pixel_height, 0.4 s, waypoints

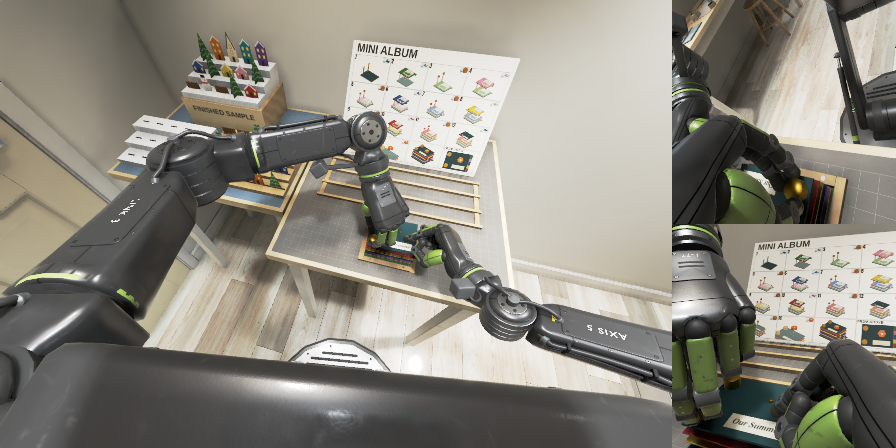R 163 484 274, -61 66 44, 25 -37 90, 0, tips 21 44 80, 17 50 125, 6 44 74, -10 40 66, -22 39 60. L 86 474 281, 1 100 0, -45 0 89, 12, tips 14 -33 123, 24 -62 126, 6 -58 124, -10 -41 58, -21 -40 52. Base. Head 5 57. Camera 548, 0 83 55, 100 0 0

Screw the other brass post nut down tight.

R408240061499500500500t500500500i499503500m500500500r500500500l500500500 L374235073500603501488t500498499i499503499m500502499r500500500l500500500 B500500500
